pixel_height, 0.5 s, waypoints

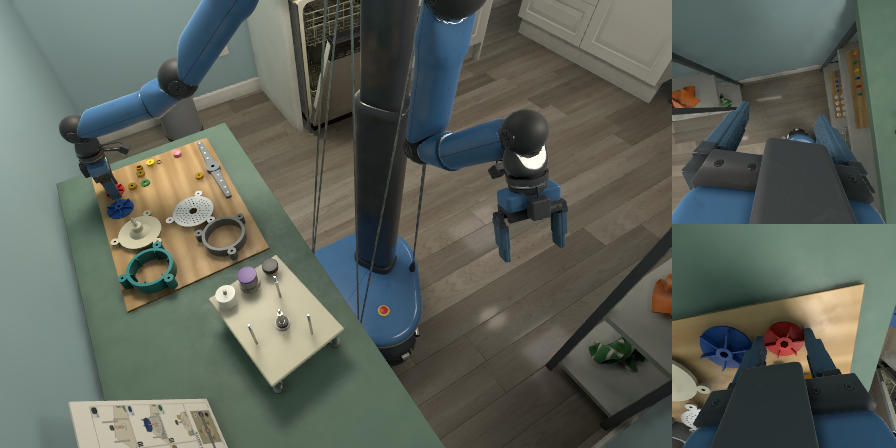R -712 908 900, 0 100 0, -49 0 87, 55. L 344 663 474, 22 88 -42, -97 15 -19, 94. Base. Camera 930, -3 78 63, 100 4 0

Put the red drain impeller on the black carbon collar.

R111184045500500500491 L531245267 B500500500
